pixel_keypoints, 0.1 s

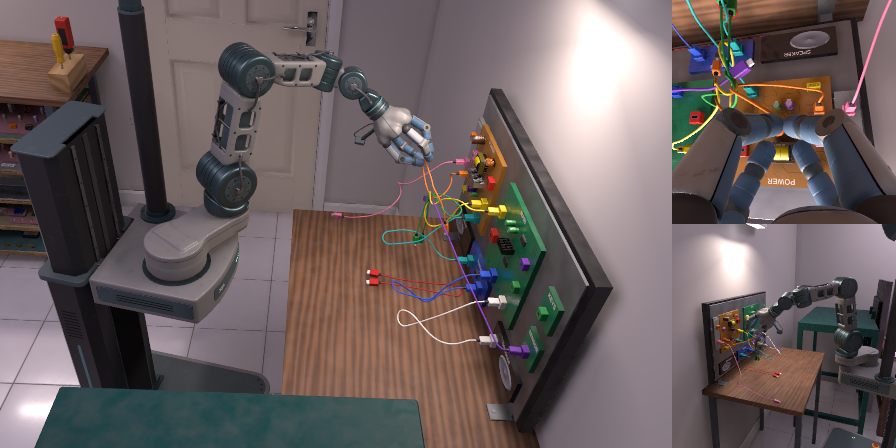R 220 -174 1452, 69 64 33, 62 -76 17, 20, tips 0 -13 159, 12 0 158, 0 26 158, -25 0 157. Base. Camera 1068, 9 -78 -62

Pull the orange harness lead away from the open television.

R554349500580404501588390500t500503499i495500498m500501500r499500500 B500500500
